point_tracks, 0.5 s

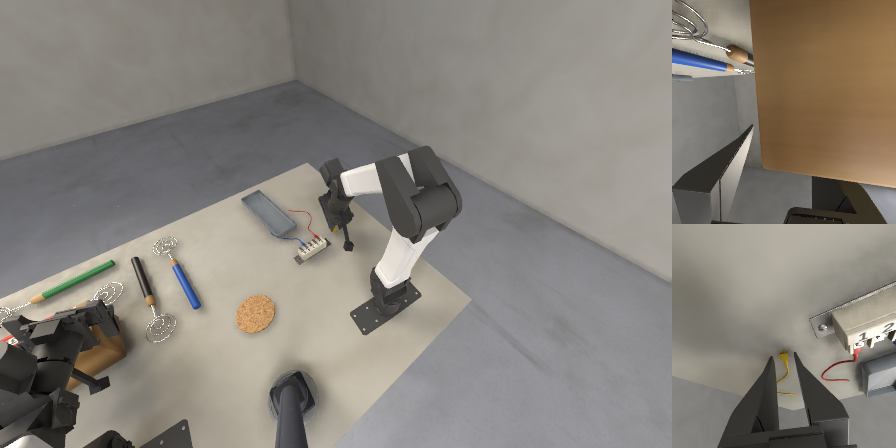R -1 14 816, -20 31 93, -92 27 -29, 26. L -528 194 525, -42 -54 73, -90 14 -42, 75. Camera 642, 0 -65 -76
0: (343.1, 215.1, 0.704)
1: (341.1, 225.4, 0.822)
2: (328.4, 229.2, 0.809)
10: (65.8, 369.2, 0.438)
11: (56.3, 321.0, 0.505)
12: (115.2, 308.0, 0.545)

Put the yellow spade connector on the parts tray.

0: (343.3, 215.2, 0.705)
1: (340.6, 225.7, 0.822)
2: (329.6, 229.0, 0.811)
10: (65.8, 369.1, 0.438)
11: (56.4, 320.9, 0.505)
12: (115.3, 308.0, 0.545)
